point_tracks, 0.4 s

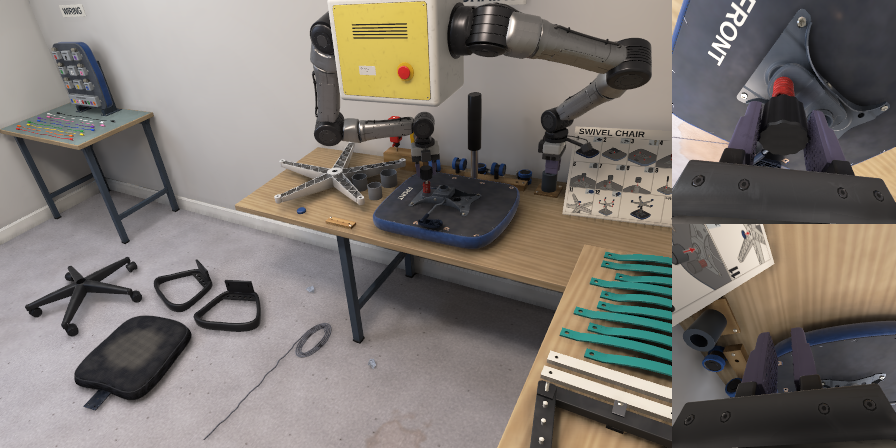R 722 -186 1693, 14 85 51, -54 50 -68, 18. L 322 -191 1819, 14 84 52, 99 -8 -13, 43. Base. Camera 1640, -14 -84 -52
0: (554.8, 133.4, 1.631)
1: (553.1, 164.7, 1.706)
2: (550.3, 169.6, 1.680)
10: (423.5, 138.5, 1.757)
11: (434.0, 168.9, 1.815)
12: (416.1, 170.5, 1.823)
base: (0.000, 0.000, 0.000)

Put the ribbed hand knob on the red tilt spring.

0: (554.7, 133.3, 1.632)
1: (553.0, 164.7, 1.706)
2: (550.2, 169.5, 1.680)
10: (423.6, 139.4, 1.758)
11: (433.5, 169.8, 1.817)
12: (416.9, 171.3, 1.824)
